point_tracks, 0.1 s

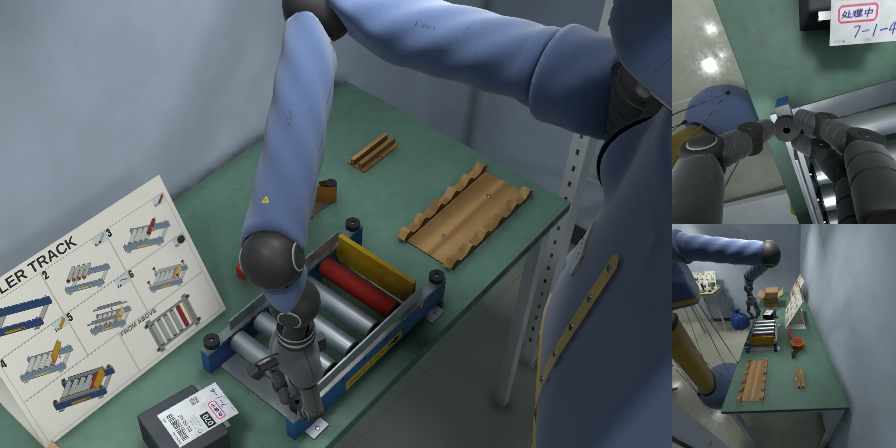R -63 296 1603, -1 69 72, -48 -64 60, 18, tips 0 -21 176, 15 20 178, -15 19 178. Base. Camera 1460, 1 -70 -72
0: (295.9, 357.9, 1.516)
1: (302.7, 408.6, 1.591)
2: (292.3, 391.5, 1.614)
3: (0.000, -0.021, 0.176)
4: (0.015, 0.020, 0.178)
5: (-0.015, 0.019, 0.178)
base: (0.000, 0.000, 0.000)

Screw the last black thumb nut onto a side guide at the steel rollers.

0: (296.2, 359.7, 1.520)
1: (300.9, 406.9, 1.600)
2: (294.5, 396.4, 1.614)
3: (0.000, -0.008, 0.171)
4: (0.015, 0.008, 0.174)
5: (-0.015, 0.009, 0.174)
